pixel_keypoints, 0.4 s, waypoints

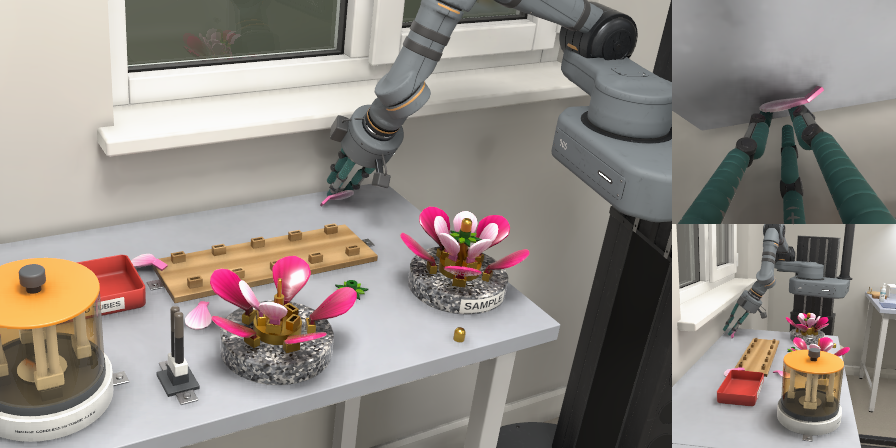R 2 -71 1670, -37 51 78, -52 58 -62, 29. Base. Camera 746, 7 -88 -47

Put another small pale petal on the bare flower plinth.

R529404480511448480499466482 B500500500
